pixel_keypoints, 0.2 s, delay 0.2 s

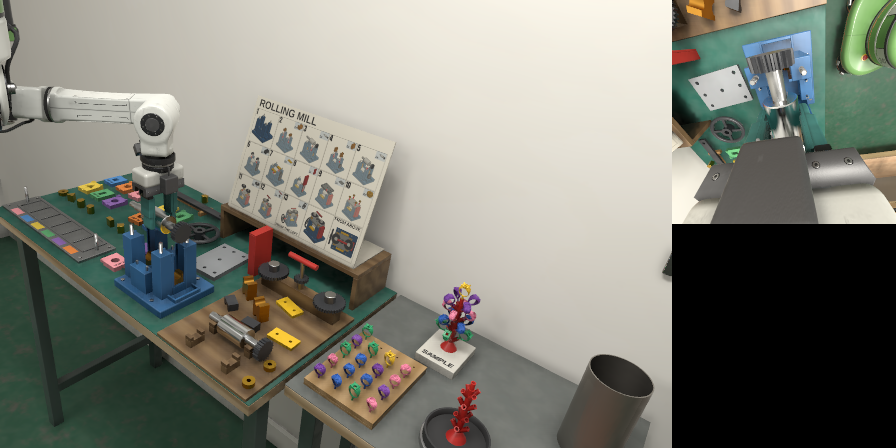R -384 -11 1148, -12 88 46, -61 30 -74, 42. Base. Camera 741, 12 -88 -46

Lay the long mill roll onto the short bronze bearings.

R323445520335513514315524521 B500500500
